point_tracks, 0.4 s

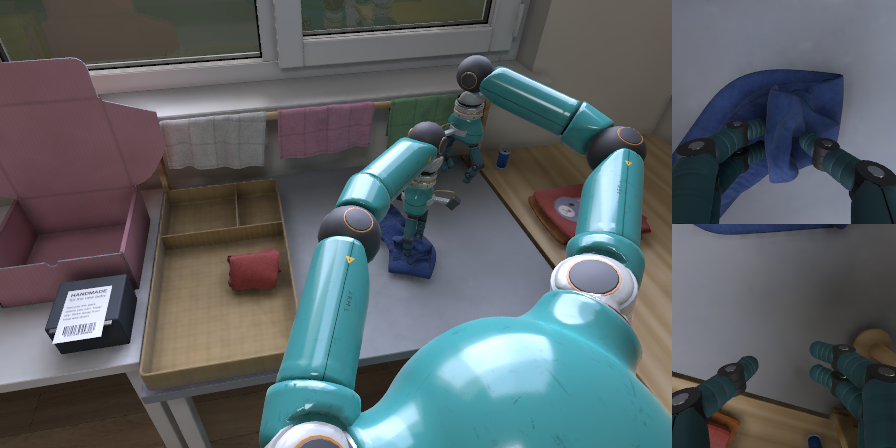R 284 -124 1083, 2 75 66, -55 -54 64, 45, tips 0 -32 145, 12 31 147, -12 31 146. L 160 42 994, -4 84 53, -34 49 -80, 26, tips 0 23 146, 12 -20 147, -12 -20 147. Base. Camera 721, 0 -76 -65
0: (464.6, 124.2, 1.004)
1: (466.4, 176.6, 1.063)
2: (446.4, 163.5, 1.104)
3: (0.000, -0.032, 0.145)
4: (0.012, 0.031, 0.147)
5: (-0.012, 0.031, 0.146)
10: (417.3, 193.4, 0.930)
11: (407.1, 248.2, 0.976)
12: (411.7, 237.0, 1.013)
13: (0.000, 0.023, 0.146)
14: (0.012, -0.020, 0.147)
15: (-0.012, -0.020, 0.147)
base: (0.000, 0.000, 0.000)

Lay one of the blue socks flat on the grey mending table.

0: (464.6, 124.2, 1.004)
1: (466.3, 176.6, 1.063)
2: (446.5, 163.6, 1.104)
4: (0.012, 0.031, 0.146)
10: (417.4, 192.5, 0.930)
11: (406.9, 248.2, 0.973)
12: (412.2, 235.3, 1.016)
13: (0.000, 0.026, 0.146)
14: (0.012, -0.025, 0.147)
15: (-0.012, -0.023, 0.147)
